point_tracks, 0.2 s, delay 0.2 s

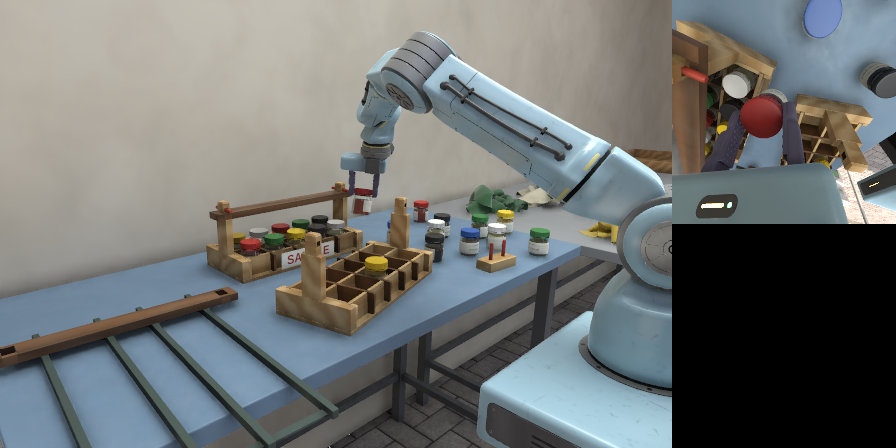R 87 -77 1159, -4 90 43, 98 12 -17, 44. Base. Camera 383, 0 -97 -26
0: (375.2, 141.8, 1.108)
1: (358.3, 189.3, 1.165)
2: (384.8, 192.2, 1.154)
base: (0.000, 0.000, 0.000)

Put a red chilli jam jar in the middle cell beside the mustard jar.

0: (360.4, 141.1, 1.044)
1: (355.3, 193.0, 1.102)
2: (374.7, 195.8, 1.068)
